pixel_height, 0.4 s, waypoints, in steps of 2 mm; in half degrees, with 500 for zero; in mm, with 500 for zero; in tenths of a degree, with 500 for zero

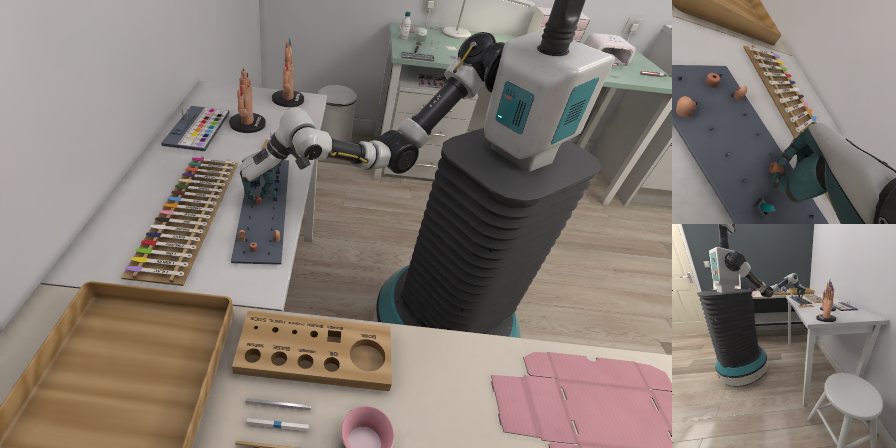R -151 703 882, -5 99 11, -92 0 -39, 3, tips 15 34 124, 16 58 125, 6 45 63, -10 43 56, -22 42 51. Base. Camera 1516, 6 66 75, 100 -8 0

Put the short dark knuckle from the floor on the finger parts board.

R256196404500500500497t501509497i502491497m500500500r500500500l500500500 B500500500
